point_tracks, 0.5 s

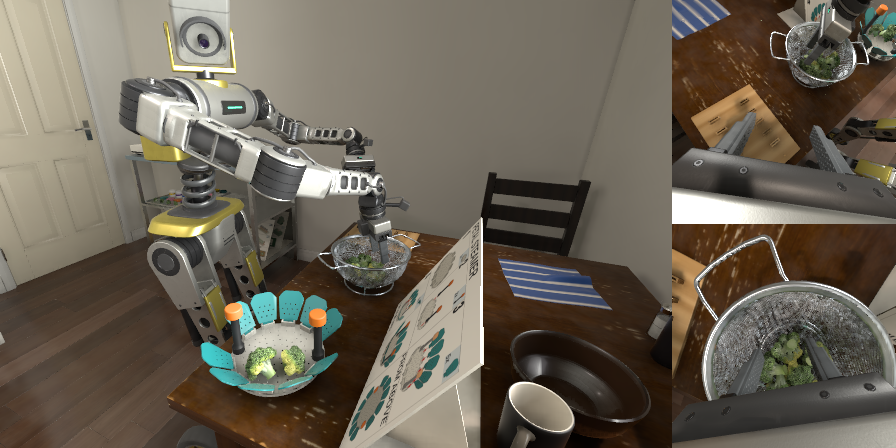R 124 82 880, 19 88 44, 27 38 -88, 58. L 97 -125 1089, 18 94 -30, -96 10 -27, 76. Base. Camera 484, 1 -93 -37
0: (372.8, 214.4, 0.828)
1: (373.4, 246.0, 0.915)
2: (384.4, 258.8, 0.845)
10: (355.8, 157.2, 1.125)
11: (349.7, 188.1, 1.076)
12: (375.3, 186.3, 1.102)
base: (0.000, 0.000, 0.000)

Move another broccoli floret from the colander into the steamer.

0: (372.5, 229.7, 0.844)
1: (373.5, 259.0, 0.932)
2: (384.3, 272.7, 0.863)
